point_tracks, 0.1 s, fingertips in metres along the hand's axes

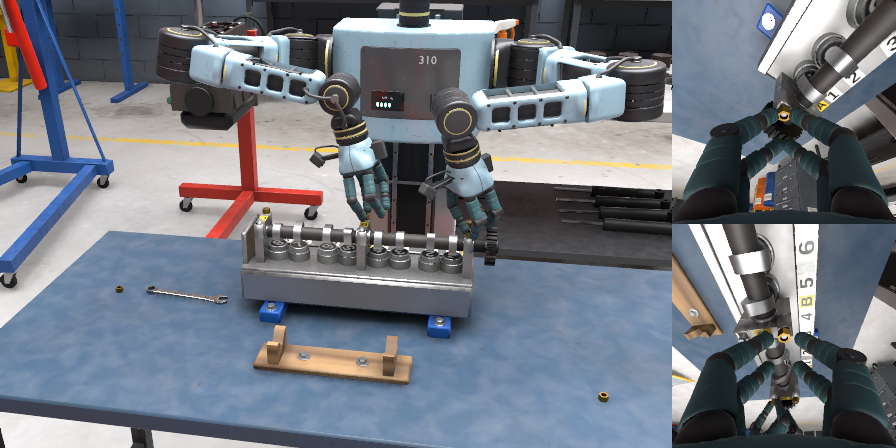R 69 -29 1334, 29 90 32, 30 -40 87, 21, tips 18 -18 131, 19 19 131, -19 18 131, -19 -18 131. L 250 2 1271, 27 82 51, -42 -37 83, 8, tips 19 12 130, 19 -12 131, -19 -7 128, -19 6 128. Base. Camera 1516, -1 -91 -41
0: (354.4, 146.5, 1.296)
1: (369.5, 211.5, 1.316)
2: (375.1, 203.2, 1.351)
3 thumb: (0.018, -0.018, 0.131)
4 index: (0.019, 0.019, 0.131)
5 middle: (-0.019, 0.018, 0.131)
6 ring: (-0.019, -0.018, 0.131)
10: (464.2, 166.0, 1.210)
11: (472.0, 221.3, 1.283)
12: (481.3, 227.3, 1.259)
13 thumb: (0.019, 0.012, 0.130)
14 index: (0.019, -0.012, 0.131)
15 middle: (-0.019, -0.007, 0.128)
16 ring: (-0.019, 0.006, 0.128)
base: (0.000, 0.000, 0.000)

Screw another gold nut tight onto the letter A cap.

0: (354.4, 149.1, 1.284)
1: (376.3, 209.2, 1.326)
2: (367.7, 201.3, 1.361)
4 index: (0.019, 0.018, 0.131)
5 middle: (-0.019, 0.018, 0.130)
10: (462.0, 163.2, 1.221)
11: (478.4, 224.0, 1.270)
12: (477.9, 228.7, 1.253)
13 thumb: (0.019, 0.005, 0.127)
14 index: (0.019, 0.001, 0.126)
15 middle: (-0.019, -0.002, 0.126)
16 ring: (-0.019, 0.000, 0.125)
